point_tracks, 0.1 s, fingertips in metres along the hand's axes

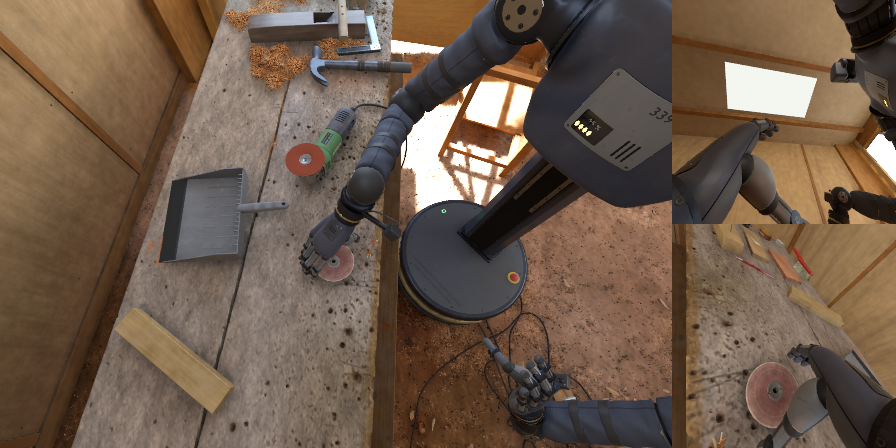R -3 80 777, 5 43 90, -78 59 -23, 96, tips 15 -22 118, 21 115 118, 4 116 119, -12 116 116, -28 112 97. L 308 225 580, -58 -81 7, -8 14 99, 96, tips 15 26 115, 21 -120 116, 4 -120 117, -12 -120 113, -28 -117 93. Camera 793, -1 -38 -92
0: (330.5, 236.8, 0.668)
1: (352.0, 241.7, 0.790)
2: (314.6, 271.1, 0.763)
3 thumb: (0.015, -0.022, 0.118)
4 index: (0.021, 0.115, 0.118)
5 middle: (0.004, 0.116, 0.119)
6 ring: (-0.012, 0.116, 0.116)
7 little: (-0.028, 0.112, 0.097)
10: (547.8, 404.8, 0.572)
11: (488.5, 340.9, 0.637)
12: (527.8, 357.0, 0.522)
13 thumb: (0.015, 0.026, 0.115)
14 index: (0.021, -0.120, 0.116)
15 middle: (0.004, -0.120, 0.117)
16 ring: (-0.012, -0.120, 0.113)
17 little: (-0.028, -0.117, 0.093)

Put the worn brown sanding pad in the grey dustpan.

0: (330.7, 236.9, 0.671)
1: (352.1, 242.0, 0.793)
2: (314.8, 271.2, 0.765)
4 index: (0.021, 0.116, 0.118)
6 ring: (-0.012, 0.117, 0.116)
10: (547.7, 405.0, 0.572)
11: (488.4, 341.1, 0.637)
12: (527.8, 357.4, 0.523)
13 thumb: (0.015, 0.025, 0.115)
